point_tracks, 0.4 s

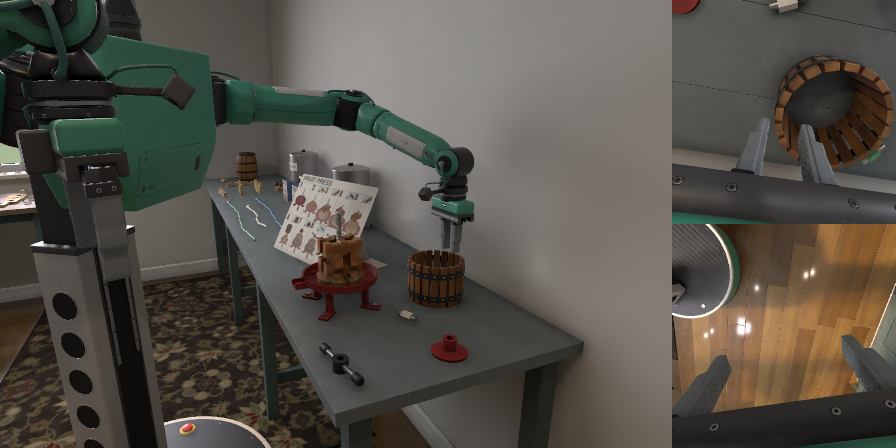R -226 23 411, 2 96 27, 64 19 -74, 110. L 287 55 1077, 2 97 25, -36 -23 90, 29. Base. Camera 512, -3 -96 -27
0: (75.7, 118.7, 0.379)
1: (84.6, 233.1, 0.459)
2: (116.9, 265.4, 0.363)
10: (451.6, 197.9, 1.046)
11: (443.5, 242.1, 1.099)
12: (455.3, 247.6, 1.054)
base: (0.000, 0.000, 0.000)

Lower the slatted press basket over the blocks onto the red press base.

0: (75.5, 117.8, 0.379)
1: (84.6, 232.4, 0.459)
2: (116.8, 264.4, 0.363)
10: (451.8, 200.1, 1.046)
11: (444.0, 244.1, 1.100)
12: (455.8, 249.7, 1.055)
